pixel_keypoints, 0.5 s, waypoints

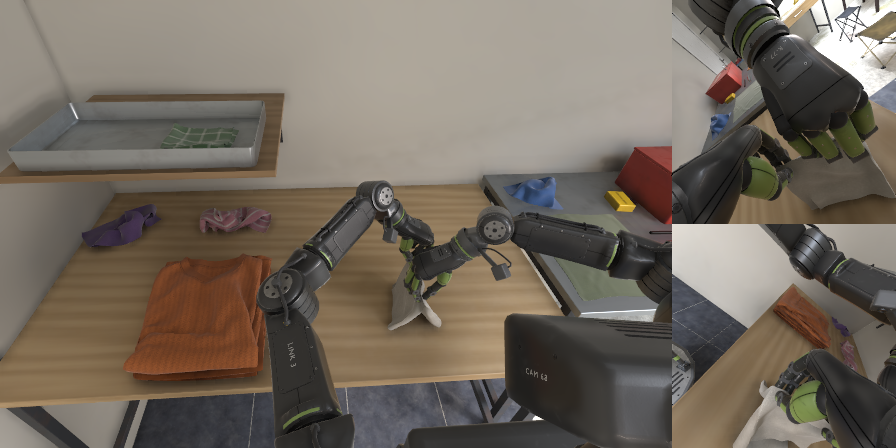R 200 161 811, -4 77 64, -100 0 -6, 0, tips 16 45 122, 22 60 125, 4 60 124, -12 55 122, -28 57 109. L 193 93 890, 2 76 65, -100 5 -3, 0, tips 16 -44 122, 21 -58 125, 4 -56 125, -13 -52 122, -28 -53 109. Base. Camera 777, 1 -76 -65

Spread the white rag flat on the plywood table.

R603522456t502521489i498484494m500493497r500500500l500500500 L586473461573533464585532465t502478489i499517493m500506497r500499500l500500500 B500501500
